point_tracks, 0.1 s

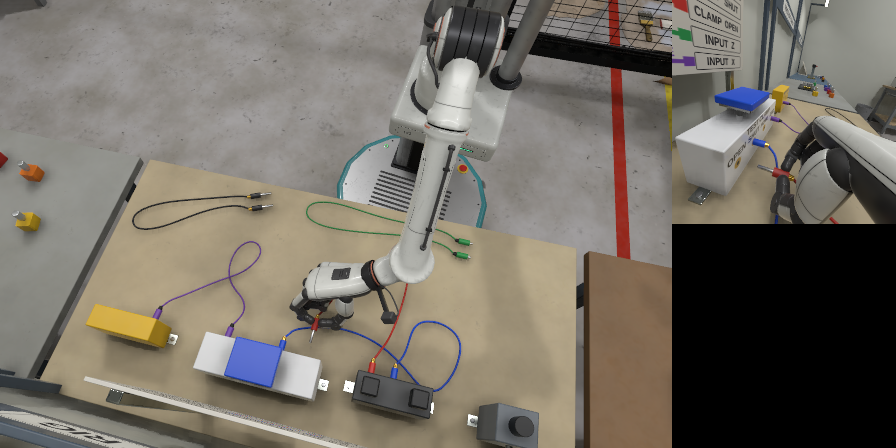R -49 232 1015, -26 73 63, -95 -32 -3, 0, tips 25 52 154, 26 79 156, 9 64 89, -14 61 80, -31 59 72. Base. Camera 1875, -1 -43 -90
0: (326.9, 290.0, 0.940)
1: (318.0, 323.9, 1.016)
2: (309.8, 321.2, 1.015)
3: (0.025, 0.052, 0.154)
4: (0.026, 0.079, 0.156)
5: (0.009, 0.064, 0.089)
6: (-0.014, 0.061, 0.080)
7: (-0.031, 0.059, 0.072)
base: (0.000, 0.000, 0.000)

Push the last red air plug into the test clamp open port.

0: (327.5, 290.0, 0.940)
1: (318.2, 324.1, 1.016)
2: (310.1, 321.4, 1.015)
3: (0.028, 0.072, 0.144)
4: (0.030, 0.060, 0.144)
5: (0.009, 0.065, 0.088)
6: (-0.014, 0.062, 0.079)
7: (-0.030, 0.059, 0.072)
